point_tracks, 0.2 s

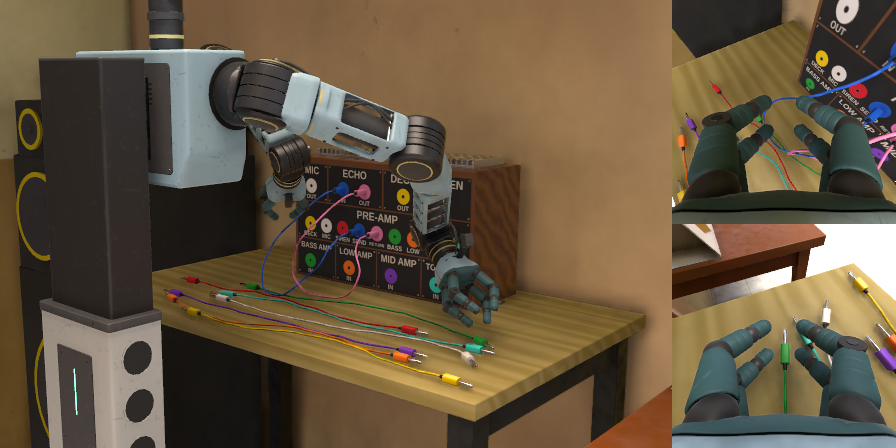R 269 165 1614, 36 69 -63, -90 8 -43, 25, tips 19 -21 131, 19 21 131, -19 20 131, -19 -20 131. L -118 -36 1934, -12 45 88, 98 -9 17, 24, tips 19 20 131, 19 -20 131, -19 -20 131, -19 20 131. Base. Camera 511, 0 -98 -18
0: (450.9, 264.9, 1.690)
1: (489.1, 310.0, 1.624)
2: (469.1, 312.9, 1.605)
3: (0.019, -0.021, 0.131)
4: (0.019, 0.021, 0.131)
5: (-0.019, 0.020, 0.131)
6: (-0.019, -0.020, 0.131)
10: (285.6, 180.1, 1.828)
11: (291.9, 205.9, 1.938)
12: (272.3, 207.6, 1.930)
13: (0.019, 0.020, 0.131)
14: (0.019, -0.020, 0.131)
15: (-0.019, -0.020, 0.131)
16: (-0.019, 0.020, 0.131)
base: (0.000, 0.000, 0.000)

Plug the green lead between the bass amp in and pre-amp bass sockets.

0: (450.9, 264.8, 1.690)
1: (489.1, 309.9, 1.624)
2: (469.1, 312.8, 1.605)
4: (0.019, 0.020, 0.131)
5: (-0.019, 0.020, 0.132)
6: (-0.019, -0.021, 0.132)
10: (281.9, 187.7, 1.847)
11: (279.3, 212.9, 1.957)
12: (260.7, 215.6, 1.940)
15: (-0.019, -0.019, 0.131)
